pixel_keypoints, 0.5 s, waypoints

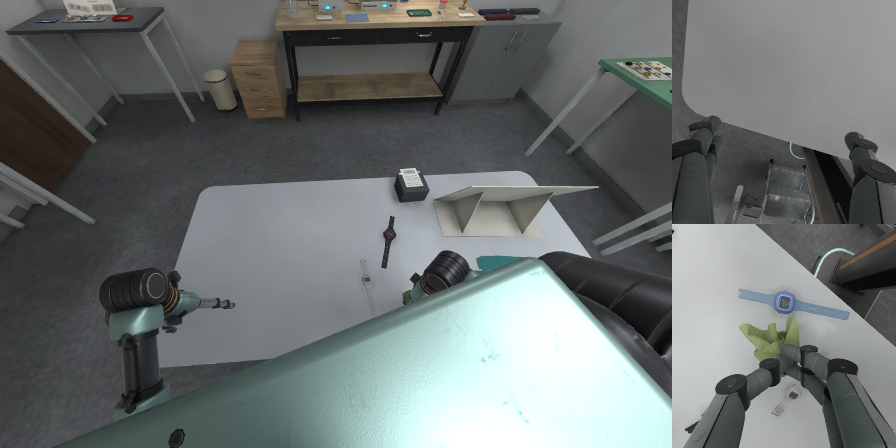R 235 230 678, 0 54 84, -73 58 -38, 0, tips 0 -1 145, 12 6 145, -12 8 148. L -363 245 604, 0 54 84, 94 -29 18, 126, tips 0 75 145, 12 -74 147, -12 -74 147. Base. Head -20 57. Camera 824, 0 -54 -84

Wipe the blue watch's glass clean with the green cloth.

R600602546583622527580628523t500531477i500479488m500470482 L338618500 B500500500
